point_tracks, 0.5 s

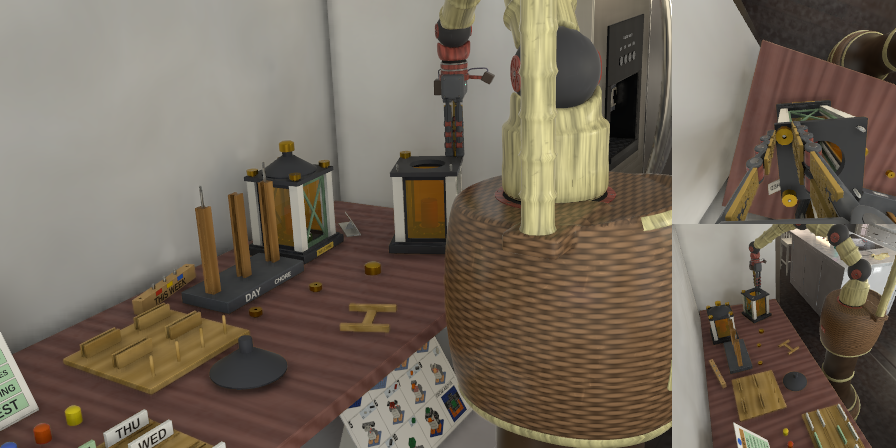R 290 -188 2022, 7 95 32, -26 32 -91, 25. Base. Camera 697, -7 -95 -31
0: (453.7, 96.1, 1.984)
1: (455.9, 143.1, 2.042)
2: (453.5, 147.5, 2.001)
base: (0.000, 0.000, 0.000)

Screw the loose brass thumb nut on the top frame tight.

0: (454.1, 96.2, 1.983)
1: (461.6, 144.8, 2.023)
2: (448.6, 146.2, 2.018)
